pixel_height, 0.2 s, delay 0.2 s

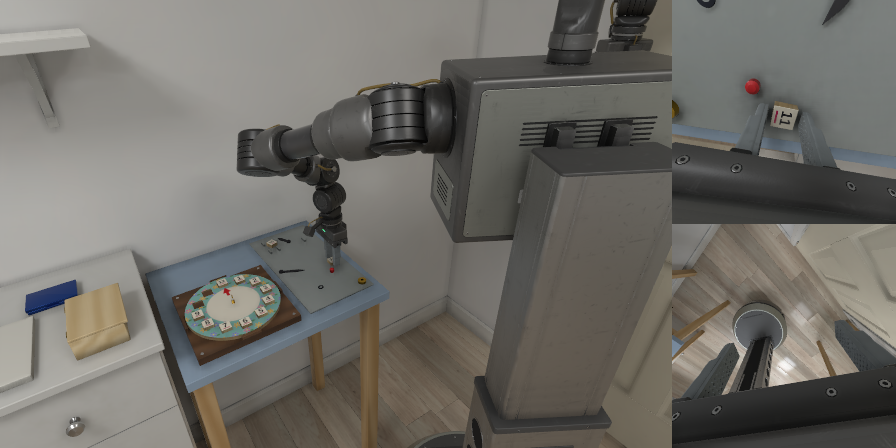R 701 268 1097, 0 100 0, 100 0 3, 110. L -40 730 1048, 0 100 0, -51 0 86, 36. Camera 755, -2 50 86, 100 4 0

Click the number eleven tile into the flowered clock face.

R610089487 L332256026500500500464
